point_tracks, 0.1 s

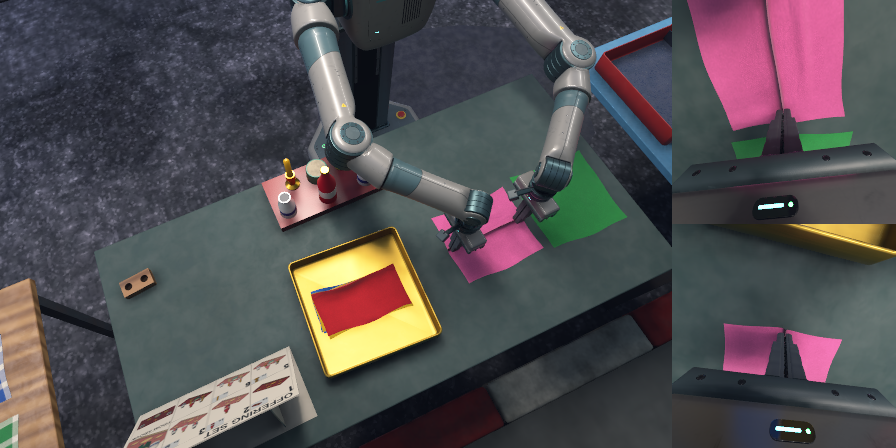R 343 64 1327, 4 39 92, -40 -83 38, 2. L 540 -18 1352, 5 40 92, -41 -83 38, 2. Base. Camera 1274, -4 -40 -92
0: (462.2, 229.1, 1.217)
1: (455.4, 248.2, 1.323)
2: (451.5, 241.7, 1.331)
10: (532.2, 198.6, 1.242)
11: (515.9, 213.7, 1.356)
12: (520.1, 219.9, 1.348)
base: (0.000, 0.000, 0.000)

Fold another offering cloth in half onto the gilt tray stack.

0: (464.4, 225.2, 1.190)
1: (457.3, 245.1, 1.296)
2: (453.3, 238.3, 1.305)
10: (535.9, 193.8, 1.216)
11: (518.9, 209.4, 1.330)
12: (523.4, 215.9, 1.321)
